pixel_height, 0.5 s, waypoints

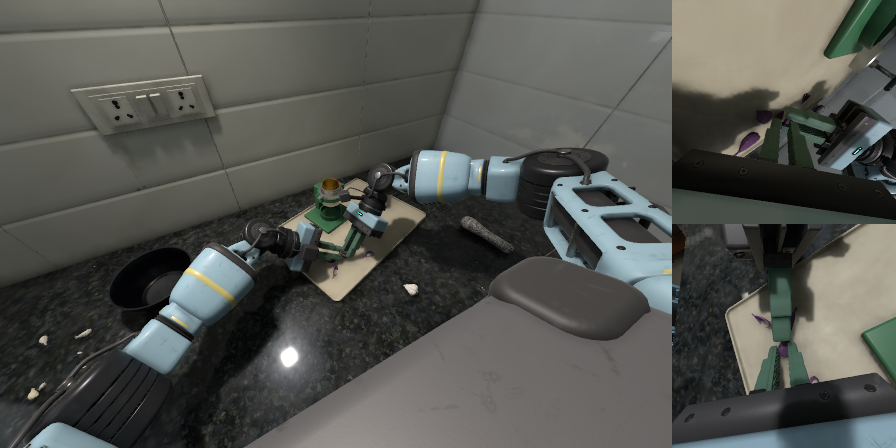R 33 489 388, -43 79 -44, -53 18 83, 13. L 3 481 374, 84 51 20, 33 -77 55, 12. Base. Head -27 45. Camera 513, 0 71 71, 100 0 0

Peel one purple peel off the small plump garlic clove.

R347250024500500500497 L331252043500500500501
